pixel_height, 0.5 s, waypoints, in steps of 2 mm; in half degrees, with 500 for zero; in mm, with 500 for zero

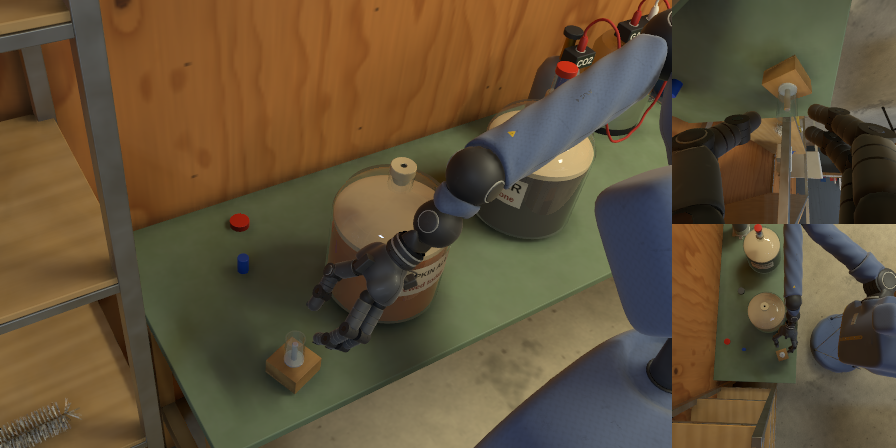R 69 1014 785, -62 76 -17, 27 0 -96, 56, tips 0 -40 177, 15 38 178, -15 38 178. Camera 1844, 6 71 71, 100 -9 0

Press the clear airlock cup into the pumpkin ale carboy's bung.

R306334400500500500501t500500500i500500500m500500500
